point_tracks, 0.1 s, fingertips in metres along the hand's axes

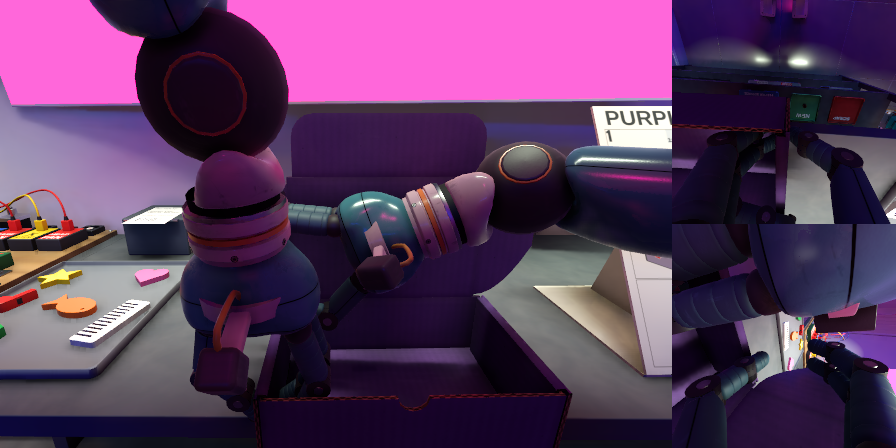R -67 56 311, -91 36 22, -40 -88 -23, 41, tips 0 -25 144, 12 33 146, -12 34 147. L -53 145 267, 3 91 42, -100 3 1, 6, tips 0 12 145, 12 -11 146, -12 -11 146. Base. Head 0 17. Camera 246, 0 -96 -29
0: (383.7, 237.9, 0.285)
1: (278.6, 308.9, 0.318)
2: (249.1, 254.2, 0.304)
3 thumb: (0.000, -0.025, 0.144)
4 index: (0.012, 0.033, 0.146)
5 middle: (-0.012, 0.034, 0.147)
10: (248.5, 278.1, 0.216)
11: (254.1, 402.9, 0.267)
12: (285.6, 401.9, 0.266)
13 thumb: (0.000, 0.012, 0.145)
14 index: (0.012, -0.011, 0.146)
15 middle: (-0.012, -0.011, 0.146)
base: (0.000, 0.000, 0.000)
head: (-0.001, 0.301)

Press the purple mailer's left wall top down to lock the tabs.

0: (387.3, 242.5, 0.289)
1: (294.2, 332.7, 0.327)
2: (242.2, 237.5, 0.302)
3 thumb: (0.000, -0.072, 0.142)
10: (248.8, 277.0, 0.218)
11: (257.5, 401.5, 0.268)
12: (282.0, 400.7, 0.268)
13 thumb: (0.000, 0.005, 0.142)
14 index: (0.012, -0.007, 0.145)
15 middle: (-0.012, -0.005, 0.144)
